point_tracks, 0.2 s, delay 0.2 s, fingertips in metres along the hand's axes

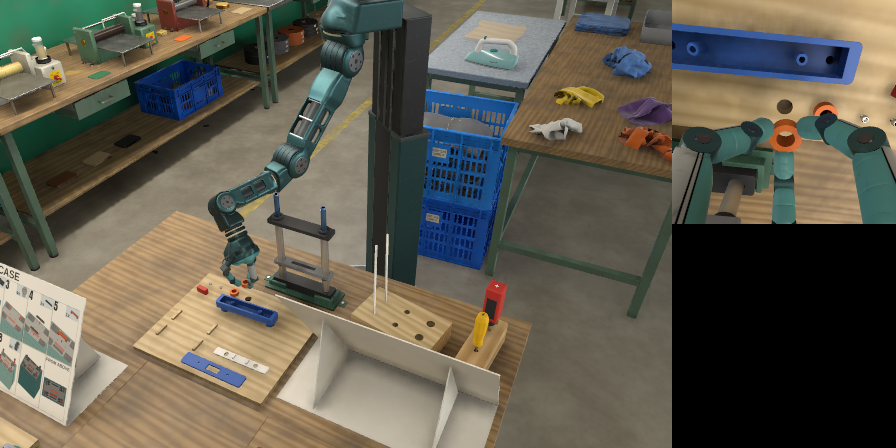R -263 166 1624, 2 81 59, -65 -44 62, 23, tips 0 -19 152, 18 11 152, -17 10 152. Base. Camera 1166, -2 -81 -59
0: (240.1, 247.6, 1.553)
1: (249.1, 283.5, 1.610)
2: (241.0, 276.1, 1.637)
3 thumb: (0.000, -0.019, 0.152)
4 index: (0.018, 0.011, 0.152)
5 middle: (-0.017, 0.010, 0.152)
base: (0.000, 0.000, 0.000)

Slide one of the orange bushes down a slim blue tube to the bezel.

0: (238.1, 235.2, 1.528)
1: (245.9, 270.8, 1.589)
2: (240.5, 266.0, 1.607)
3 thumb: (0.000, -0.013, 0.150)
4 index: (0.010, 0.009, 0.149)
5 middle: (-0.011, 0.007, 0.149)
